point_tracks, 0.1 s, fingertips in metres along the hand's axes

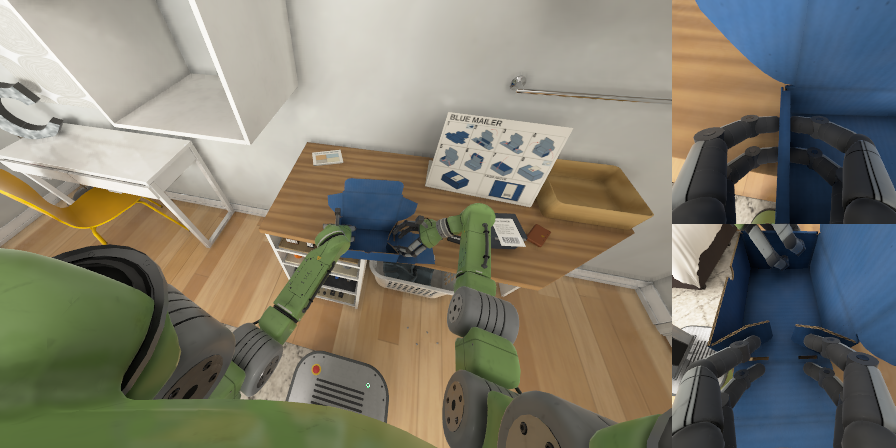R 226 63 805, -70 31 65, 14 -83 55, 47, tips 18 -33 146, 18 30 146, -18 31 146, -18 -31 146. L 15 26 849, 10 -10 99, 99 7 -9, 5, tips 19 10 130, 18 -10 130, -18 -10 130, -18 10 130. Base. Camera 729, -3 -59 -81
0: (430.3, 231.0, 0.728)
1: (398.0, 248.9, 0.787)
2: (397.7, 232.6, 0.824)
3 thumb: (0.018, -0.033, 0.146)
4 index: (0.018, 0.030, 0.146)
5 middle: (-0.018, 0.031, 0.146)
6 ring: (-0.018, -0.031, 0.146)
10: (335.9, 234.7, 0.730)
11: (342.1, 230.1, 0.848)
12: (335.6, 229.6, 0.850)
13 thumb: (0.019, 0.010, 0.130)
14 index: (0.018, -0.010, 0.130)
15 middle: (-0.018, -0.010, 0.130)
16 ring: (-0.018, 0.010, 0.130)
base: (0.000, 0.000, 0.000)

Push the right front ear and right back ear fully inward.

0: (426.1, 230.7, 0.729)
1: (394.1, 249.2, 0.787)
2: (394.0, 231.7, 0.827)
3 thumb: (0.018, -0.035, 0.146)
4 index: (0.018, 0.034, 0.146)
5 middle: (-0.018, 0.034, 0.146)
6 ring: (-0.018, -0.034, 0.146)
10: (336.0, 234.8, 0.730)
11: (341.6, 230.0, 0.848)
12: (336.3, 229.6, 0.849)
13 thumb: (0.019, -0.002, 0.121)
14 index: (0.018, 0.010, 0.116)
15 middle: (-0.018, 0.009, 0.117)
16 ring: (-0.018, -0.010, 0.116)
